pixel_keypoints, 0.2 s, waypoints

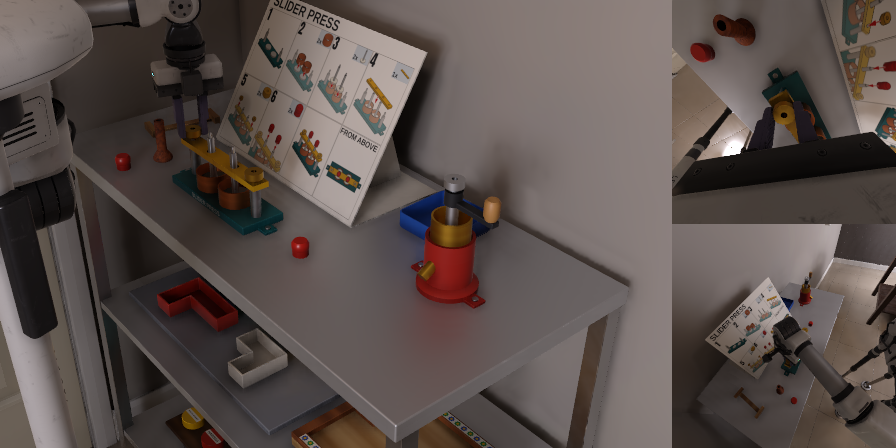R -248 -165 1513, 1 86 51, 94 -19 30, 27. Base. Camera 745, -1 -85 -52

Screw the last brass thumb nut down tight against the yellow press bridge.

R349257500346355506367357494 B500500500
